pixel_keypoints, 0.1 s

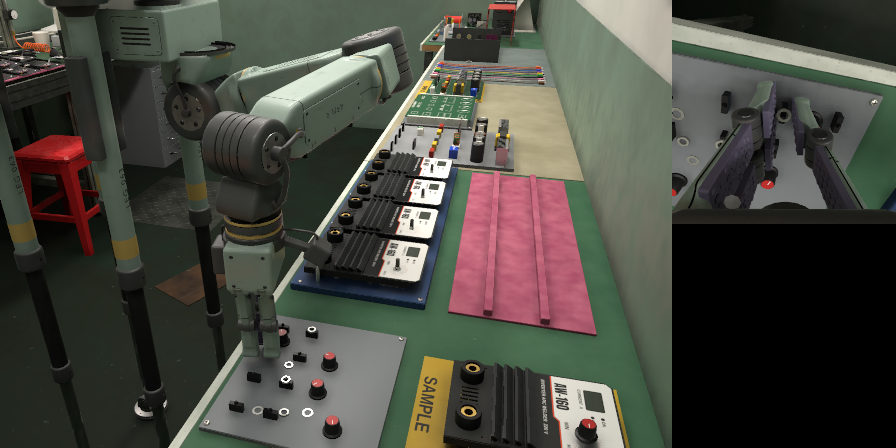R -90 140 684, 1 89 45, 8 -45 89, 12. Base. Camera 1264, 0 -89 -45

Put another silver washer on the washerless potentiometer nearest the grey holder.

R420523490424663494429641488
